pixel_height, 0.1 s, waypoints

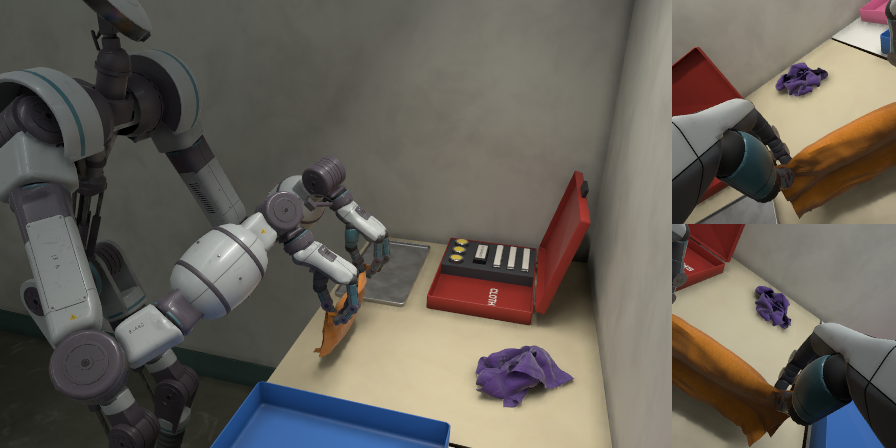R -4 649 1075, -1 100 0, 95 1 -32, 0, tips 22 52 152, 29 70 154, 6 68 153. L 71 648 1281, -1 100 1, -95 -1 32, 0, tips 23 -52 151, 30 -70 154, 6 -69 153. Base. Camera 802, 0 38 92, 100 0 0

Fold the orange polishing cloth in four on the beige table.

R341324127500501499501t501511496i500491497m500499499 L371279128499500500500t501489496i500508497m500502499 B500500500
